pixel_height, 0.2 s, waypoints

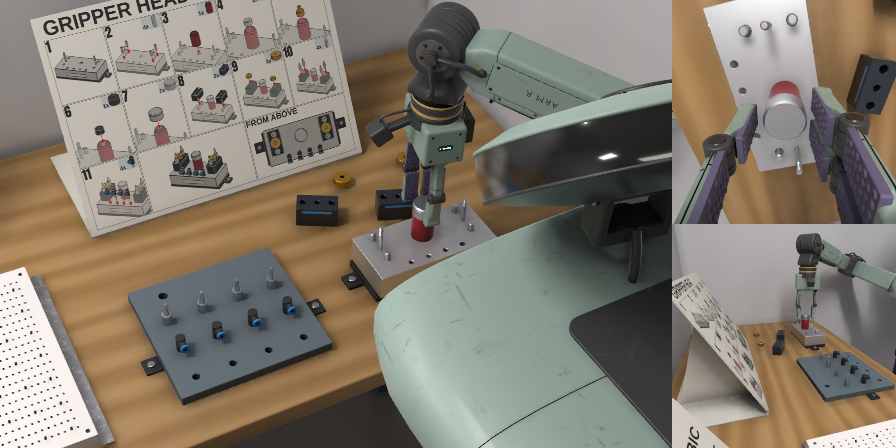R 142 963 1080, 0 100 0, -26 0 97, 40. Base. Camera 1070, 2 68 73, 100 -3 0

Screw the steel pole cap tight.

R425200107500500500460 B500500500
